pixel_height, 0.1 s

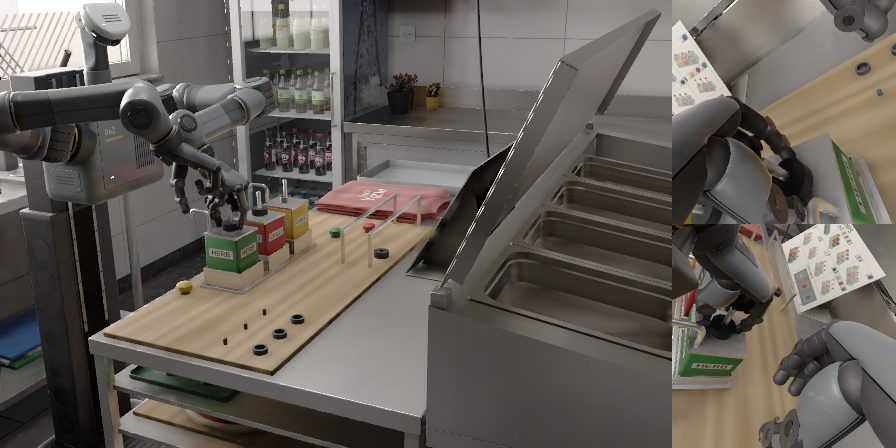R -277 415 1427, -3 100 -1, 88 3 48, 36, tips 17 21 124, 26 73 125, 6 73 125, -13 40 66. L -238 493 1563, 0 100 1, -98 0 20, 19, tips 16 -22 124, 26 -71 125, 6 -44 75, -13 -40 66. Base. Camera 649, -1 31 95, 100 2 0

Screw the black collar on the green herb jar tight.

R198203233500500500501t500501500i500500500m500500500r500500500 L230220155500525500484t502486496i499517495m500500498r500500498 B500500500
